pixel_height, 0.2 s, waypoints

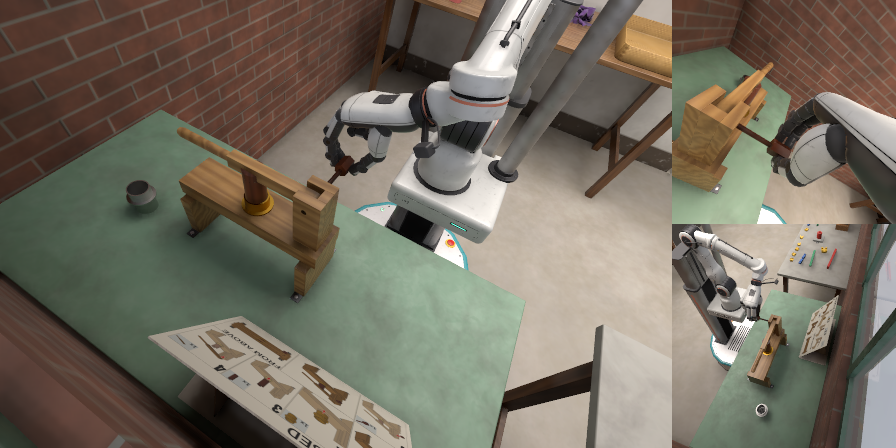R 76 481 518, -15 98 9, -84 -17 51, 21, tips 22 47 175, 33 89 177, 9 89 177, -15 61 79, -31 59 72. Base. Camera 757, 9 80 59, 99 -11 0

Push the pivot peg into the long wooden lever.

R345163277500500500486t501519494i499490497m499492497r500501500l501500500 B500500500
